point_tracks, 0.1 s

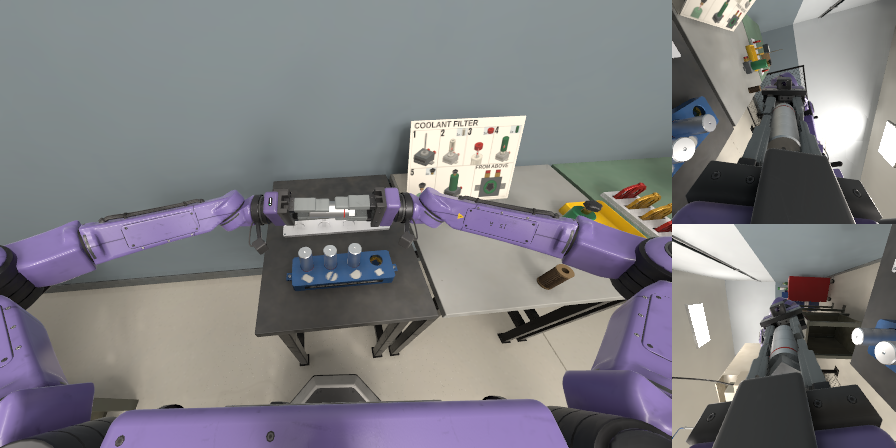R 10 -34 504, -100 1 -1, 0 45 90, 38. L -26 -33 503, 100 -1 1, 0 -28 -96, 37. Camera 636, 0 -63 -77
0: (392.4, 207.1, 0.505)
1: (339.5, 201.0, 0.478)
2: (339.0, 214.0, 0.530)
10: (269.8, 208.9, 0.502)
11: (322.7, 203.5, 0.476)
12: (323.9, 212.4, 0.531)

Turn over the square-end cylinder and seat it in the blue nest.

0: (392.4, 207.2, 0.506)
1: (339.4, 205.4, 0.495)
2: (339.2, 210.0, 0.513)
10: (269.7, 209.1, 0.501)
11: (322.8, 204.6, 0.480)
12: (323.8, 211.8, 0.525)
